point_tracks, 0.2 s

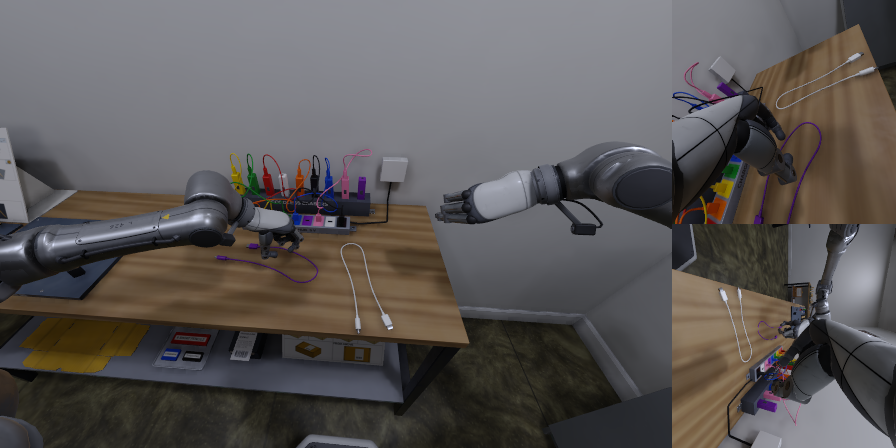R 240 -24 516, -29 4 96, -92 26 -29, 15, tips 15 28 134, 17 73 136, 7 47 80, -11 43 71. L -136 75 626, 0 74 67, -89 30 -34, 13, tips 16 -30 123, 18 -72 124, 7 -47 80, -11 -44 71. Base. Head 4 42. Camera 555, 0 -74 -67
0: (502.5, 205.4, 0.401)
1: (455.5, 209.5, 0.521)
2: (442.3, 213.7, 0.511)
3: (0.015, 0.028, 0.134)
4: (0.017, 0.073, 0.136)
5: (0.007, 0.047, 0.080)
6: (-0.011, 0.043, 0.071)
10: (273.9, 216.7, 0.546)
11: (275.6, 254.5, 0.620)
12: (287.9, 250.1, 0.631)
13: (0.016, -0.030, 0.123)
14: (0.018, -0.072, 0.124)
15: (0.007, -0.047, 0.080)
16: (-0.011, -0.044, 0.071)
base: (0.000, 0.000, 0.000)
head: (0.074, 0.737)

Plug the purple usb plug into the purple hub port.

0: (465.6, 210.5, 0.410)
1: (429.2, 212.8, 0.531)
2: (415.5, 216.6, 0.522)
3: (0.015, 0.029, 0.134)
5: (0.007, 0.047, 0.081)
10: (264.2, 216.6, 0.549)
11: (267.5, 254.8, 0.622)
12: (279.1, 249.0, 0.637)
13: (0.017, -0.030, 0.123)
head: (0.073, 0.737)
